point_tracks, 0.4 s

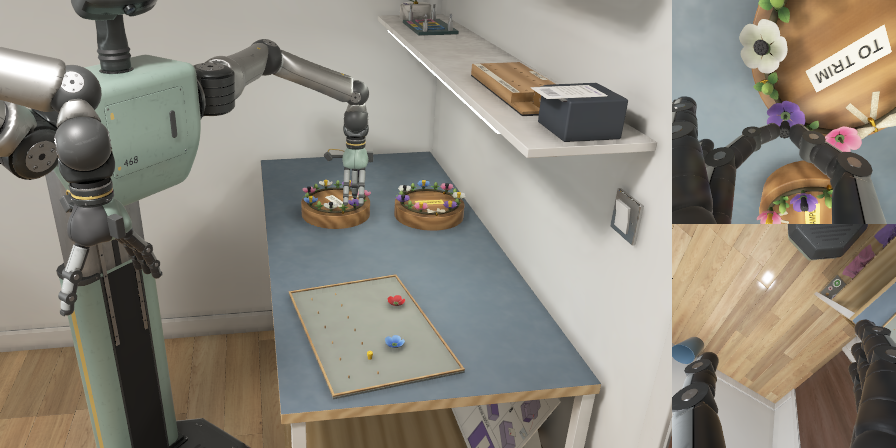R -357 94 1049, 0 89 45, 60 -36 71, 126, tips 0 -75 145, 23 74 147, 0 74 147, -23 74 147. L 59 -100 2073, 0 91 41, 8 -41 91, 7, tips 0 14 145, 23 -86 142, 0 -11 146, -23 -79 145. Base. Camera 944, -1 -89 -45
0: (95.7, 214.3, 0.995)
1: (66.9, 303.6, 0.997)
2: (145.7, 264.3, 1.101)
3: (0.000, -0.075, 0.145)
4: (0.023, 0.074, 0.147)
5: (0.000, 0.074, 0.147)
6: (-0.023, 0.074, 0.147)
10: (354.6, 154.1, 2.024)
11: (354.3, 189.3, 2.086)
12: (353.7, 192.5, 2.061)
13: (0.000, 0.014, 0.145)
14: (0.023, -0.086, 0.142)
15: (0.000, -0.011, 0.146)
16: (-0.023, -0.079, 0.145)
base: (0.000, 0.000, 0.000)

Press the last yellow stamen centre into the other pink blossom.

0: (95.6, 214.8, 0.995)
1: (67.0, 304.0, 0.996)
2: (145.7, 264.6, 1.100)
10: (354.7, 156.2, 2.028)
11: (354.3, 191.6, 2.086)
12: (353.9, 194.0, 2.068)
13: (0.000, 0.007, 0.142)
15: (0.000, 0.000, 0.141)
